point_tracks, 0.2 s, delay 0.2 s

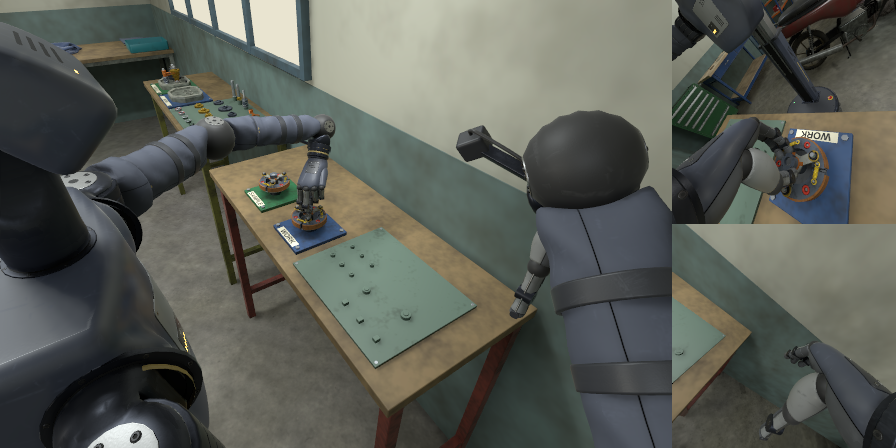R 250 73 433, 0 81 59, 83 -33 45, 96, tips 15 -12 123, 21 106 124, 4 106 125, -13 107 122, -28 104 102. L -79 -51 1057, 1 81 59, 27 -57 78, 20, tips 16 -28 125, 24 -63 126, 6 -62 124, -10 -43 56, -22 -42 51. Base. Camera 672, 0 -80 -60
0: (590.3, 198.6, 0.362)
1: (518.4, 306.7, 0.407)
2: (574.9, 266.1, 0.459)
3: (0.015, -0.012, 0.123)
4: (0.021, 0.106, 0.124)
5: (0.004, 0.106, 0.125)
6: (-0.013, 0.107, 0.122)
7: (-0.028, 0.104, 0.102)
10: (305.1, 167.5, 0.986)
11: (309.8, 201.6, 1.072)
12: (305.2, 209.0, 1.041)
13: (0.016, -0.028, 0.125)
14: (0.024, -0.063, 0.126)
15: (0.006, -0.062, 0.124)
16: (-0.010, -0.043, 0.056)
17: (-0.022, -0.042, 0.051)
base: (0.000, 0.000, 0.000)

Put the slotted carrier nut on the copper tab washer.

0: (589.6, 198.1, 0.362)
1: (517.8, 306.3, 0.406)
2: (574.3, 265.7, 0.459)
10: (305.0, 167.5, 0.987)
11: (310.0, 200.5, 1.077)
12: (304.3, 209.7, 1.039)
13: (0.016, -0.024, 0.125)
14: (0.024, -0.069, 0.125)
15: (0.006, -0.067, 0.124)
17: (-0.021, -0.041, 0.052)
